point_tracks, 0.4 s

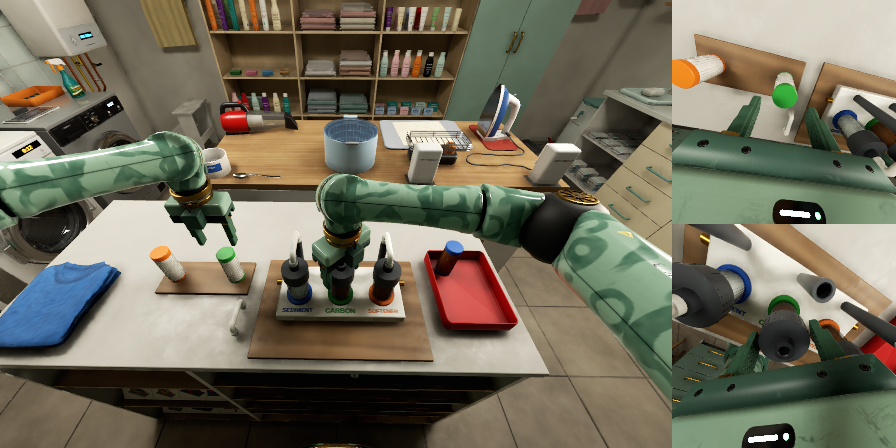R 12 107 545, 0 70 71, 76 -46 46, 68. L -270 35 568, 0 71 71, 100 1 -1, 62. Base. Head 0 45. Camera 590, 0 -71 -71
0: (341.2, 234.9, 0.460)
1: (324.7, 283.3, 0.525)
2: (354.9, 261.1, 0.565)
10: (195.4, 197.2, 0.483)
11: (234.4, 238.4, 0.568)
12: (198.5, 238.1, 0.569)
base: (0.000, 0.000, 0.000)
head: (0.007, 0.786)

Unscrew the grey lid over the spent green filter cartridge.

0: (341.3, 234.4, 0.460)
1: (320.9, 267.8, 0.551)
2: (360.3, 275.4, 0.537)
head: (0.005, 0.786)
